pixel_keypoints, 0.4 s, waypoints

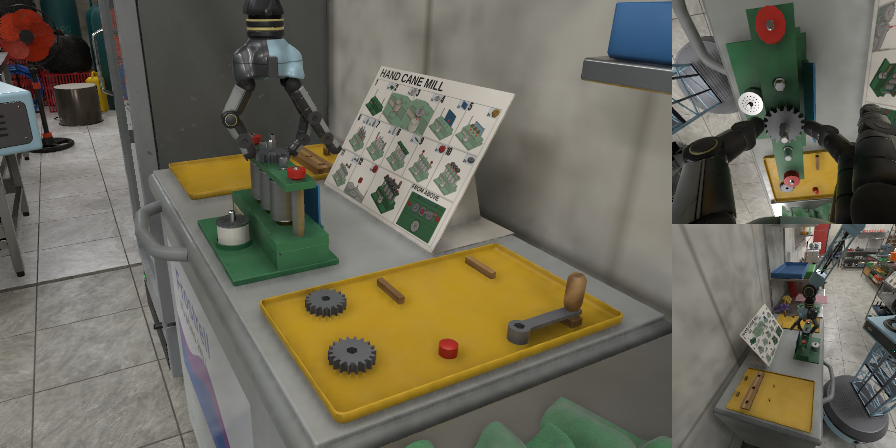R -110 -135 939, 1 92 39, 97 -11 23, 52, tips 0 -39 176, 30 106 172, 0 37 178, -30 104 173. Base. Camera 1286, 0 -92 -39

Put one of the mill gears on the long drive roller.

R432274500412384499457379501t500498500i500498502m500502500r500504497 B500500500
